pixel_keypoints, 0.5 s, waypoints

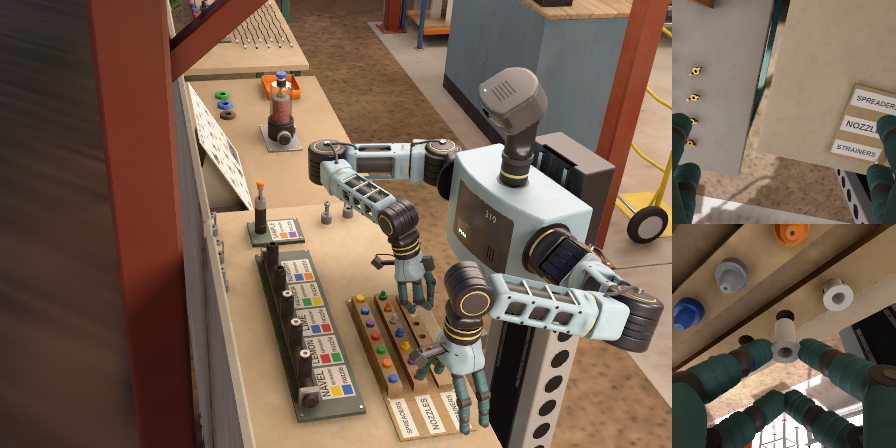R 192 181 1816, 27 88 40, 40 -48 78, 13, tips 19 -14 130, 19 16 130, -19 6 127, -19 -6 127. L 191 285 1339, -4 84 54, -45 -50 74, 112, tips 19 66 131, 19 -66 131, -19 -66 131, -19 66 131. Base. Camera 2076, 5 -84 -54

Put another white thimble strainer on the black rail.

R485487500498560503502554498t500512495i500481492m500492495r500508495 L623671501592716500636793500 B500500500
